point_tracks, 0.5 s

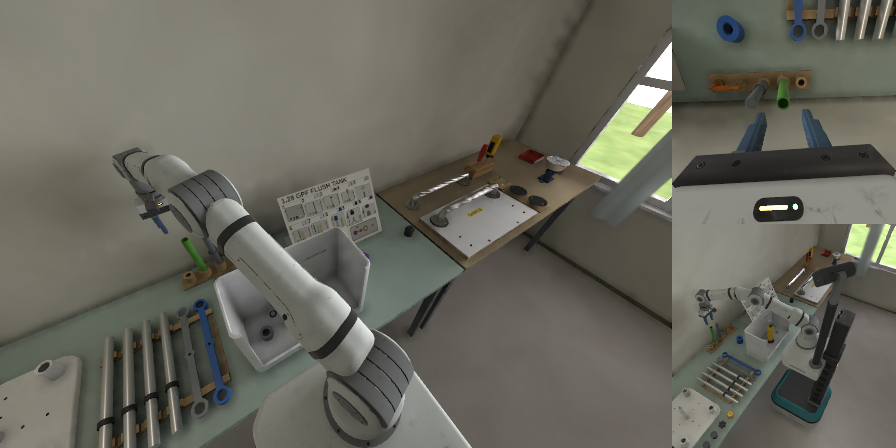R -518 6 791, 0 71 70, -82 40 -41, 47. Base. Head -32 45. Camera 848, 0 -71 -71
0: (154.3, 195.3, 0.706)
1: (184.7, 220.8, 0.804)
2: (162.1, 229.2, 0.777)
base: (0.000, 0.000, 0.000)
head: (-0.555, 0.784)

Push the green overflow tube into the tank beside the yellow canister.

0: (160.0, 203.1, 0.730)
1: (188.8, 226.9, 0.828)
2: (167.0, 235.2, 0.801)
head: (-0.553, 0.784)
